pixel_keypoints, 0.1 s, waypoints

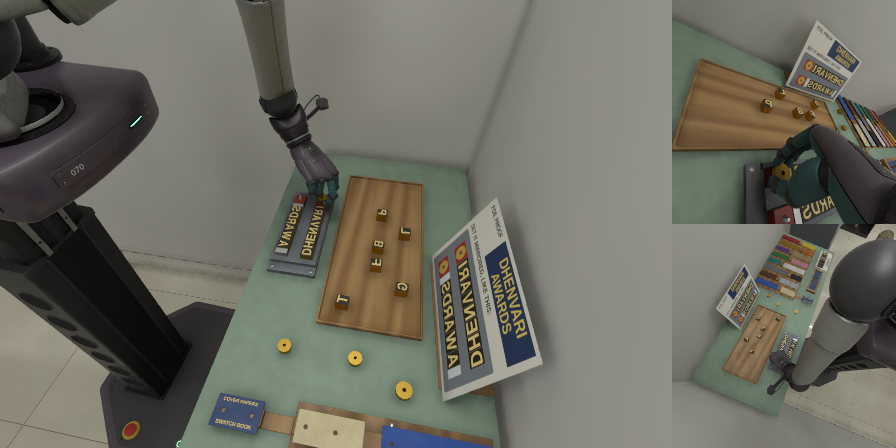R -31 -70 827, -1 68 73, 72 52 -47, 15, tips 20 31 124, 25 57 125, 5 65 127, -10 43 56, -22 42 51. Base. Camera 610, 1 -68 -73

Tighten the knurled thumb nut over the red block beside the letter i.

R484395499476450501494463497t497490500i501515499m500507499r500497503l500500503 B500500500
